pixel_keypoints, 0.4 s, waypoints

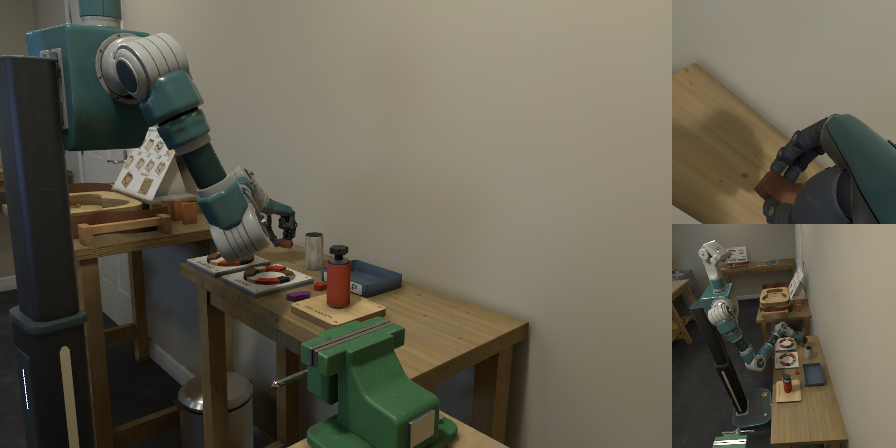R -152 44 1477, 15 93 33, 70 -34 63, 21, tips 15 30 124, 23 66 126, 6 66 125, -10 43 56, -22 42 51. Camera 432, 1 -98 -22

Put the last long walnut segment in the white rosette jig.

R421464454432525472433517470t501512497i499494499m500494498r500500500l500500500
